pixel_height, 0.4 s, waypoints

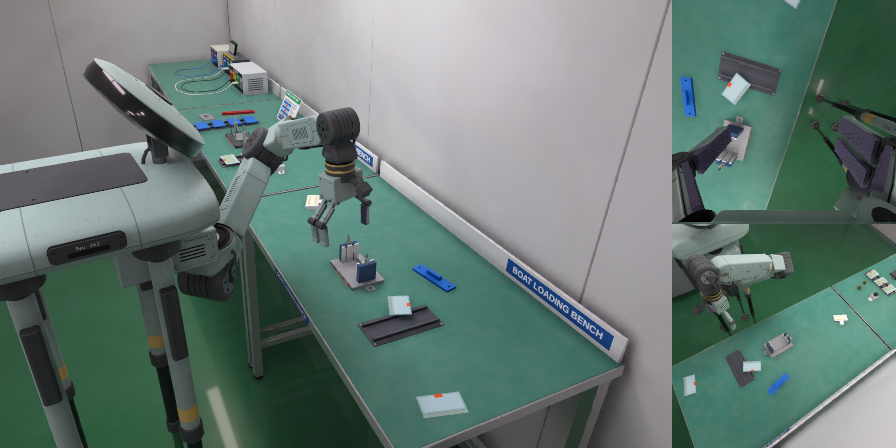R 25 599 1029, 7 100 -4, -76 2 -66, 120. Base. Camera 870, 1 49 87, 100 -1 0

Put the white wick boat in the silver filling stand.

R343232272500500500500 B489561500
